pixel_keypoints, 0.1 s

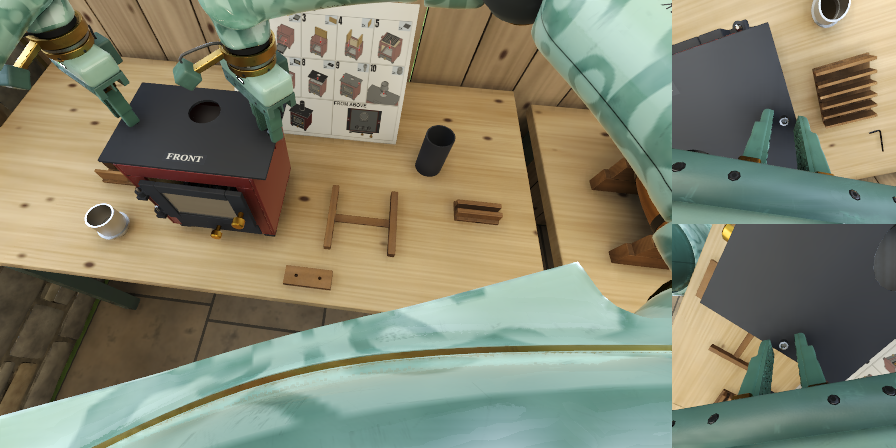R -109 -159 525, 0 45 89, -66 -67 34, 24. L -360 -187 538, 0 45 90, -80 -54 26, 25. Base. Head -14 64. Camera 656, 0 -44 -90

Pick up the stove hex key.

R415254490440364492425342492 L233228489 B500500500
